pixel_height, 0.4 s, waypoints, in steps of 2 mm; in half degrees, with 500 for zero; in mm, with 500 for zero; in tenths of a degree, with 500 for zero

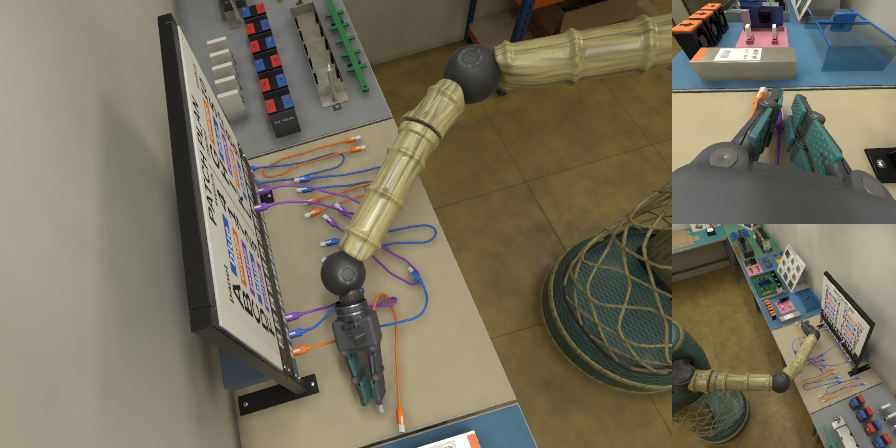R -37 897 105, 19 46 -87, -97 24 -8, 15. Base. Camera 1757, -10 88 46, 99 12 0

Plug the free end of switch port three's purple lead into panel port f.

R375389428497496527499 B500500500
